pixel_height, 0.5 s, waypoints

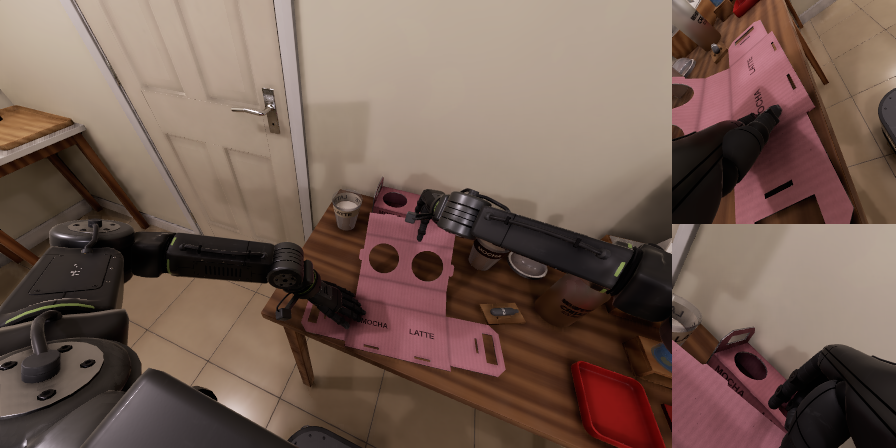R 209 443 464, -7 95 30, 15 -28 95, 52, tips 14 -25 96, 18 48 107, 4 31 87, -9 32 89, -21 42 89. L -28 596 274, -16 99 0, -99 -16 1, 26, tips 47 -87 62, 22 -120 82, 4 -132 81, -15 -122 82, -34 -104 71. Base. Head 22 45. Camera 599, 0 71 70, 100 0 0

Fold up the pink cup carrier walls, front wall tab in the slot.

R419214157501500500501t500500500i501500500m500500500r500500500l501499498 L323316000500500502497t500500500i500501500m500506506r499500500l500500500 B500500500
